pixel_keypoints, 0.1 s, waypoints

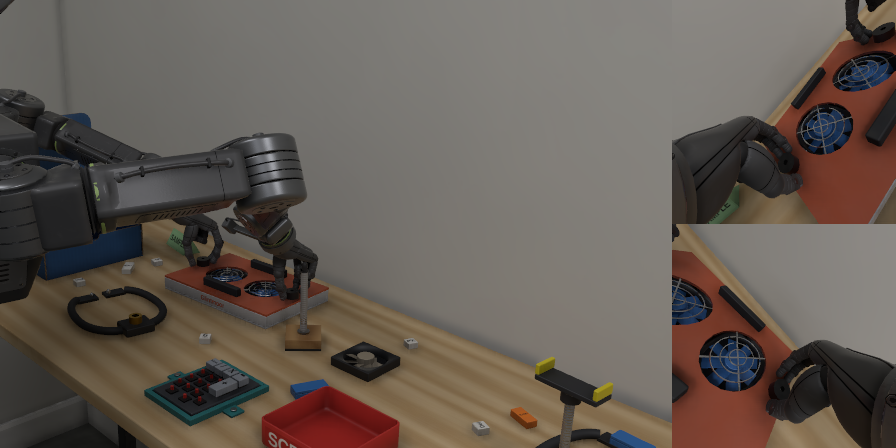R -82 120 1505, -3 95 30, 60 -22 77, 30, tips 12 18 104, 20 60 106, 4 61 106, -9 34 49, -19 34 44. L -265 69 1642, -3 95 30, -82 15 -55, 29, tips 14 -19 105, 20 -60 105, 4 -61 105, -8 -36 47, -18 -35 43. Base. Camera 629, 3 -95 -31

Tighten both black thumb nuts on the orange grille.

R456503499456604499454590501t500500500i500500500m501500499r500500505l500499504 L365464500363556496370545504t500500500i500500500m500501500r500502507l500502504 B500500500
